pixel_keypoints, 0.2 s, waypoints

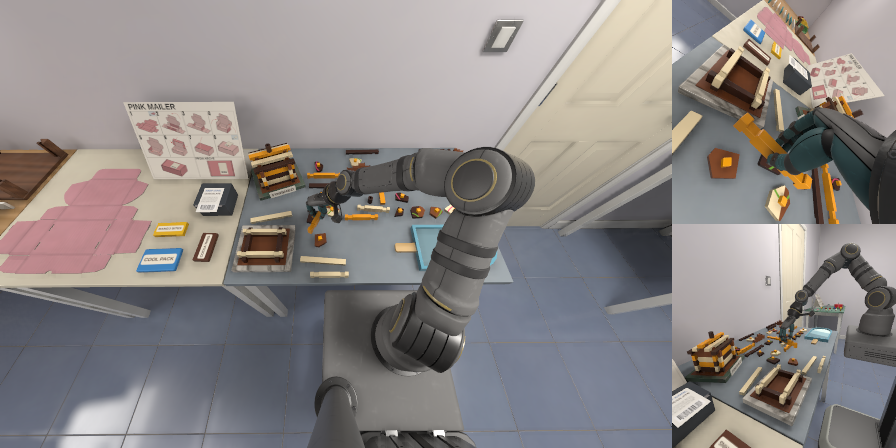R -61 -30 749, 1 53 85, -92 -33 21, 10, tips 14 27 105, 18 49 106, 4 50 105. Base. Head 0 58. Camera 745, 0 -53 -85

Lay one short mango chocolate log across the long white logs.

R457461478466496483460494478t501509498i500494498m500497499 B500500500
